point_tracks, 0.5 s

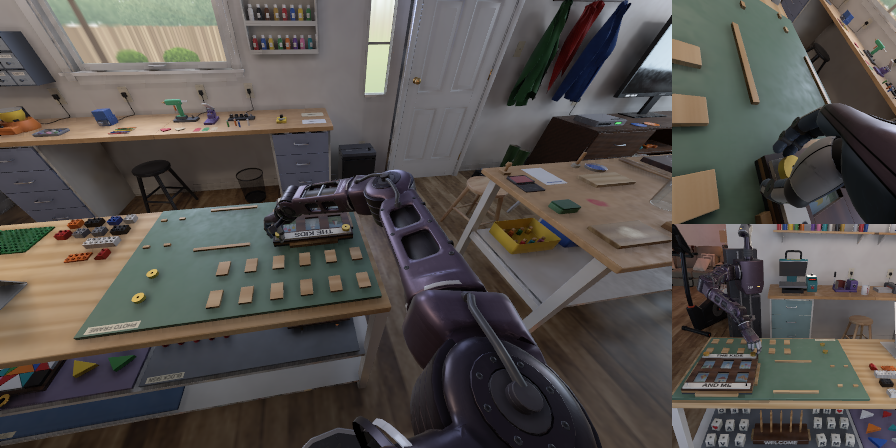R -190 42 724, 0 75 66, -79 -40 46, 29, tips 13 19 105, 20 59 105, 6 62 106, -8 34 55, -18 33 50. Base. Camera 564, 0 -76 -65
0: (268.8, 206.3, 0.645)
1: (281.2, 239.4, 0.713)
2: (271.1, 232.9, 0.735)
3: (0.013, 0.019, 0.105)
4: (0.020, 0.059, 0.105)
5: (0.006, 0.062, 0.106)
6: (-0.008, 0.034, 0.055)
7: (-0.018, 0.033, 0.050)
base: (0.000, 0.000, 0.000)

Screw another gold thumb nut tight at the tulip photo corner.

0: (265.7, 204.5, 0.653)
1: (278.3, 237.0, 0.722)
2: (267.8, 231.6, 0.741)
3: (0.012, 0.020, 0.105)
5: (0.005, 0.058, 0.105)
base: (0.000, 0.000, -0.001)
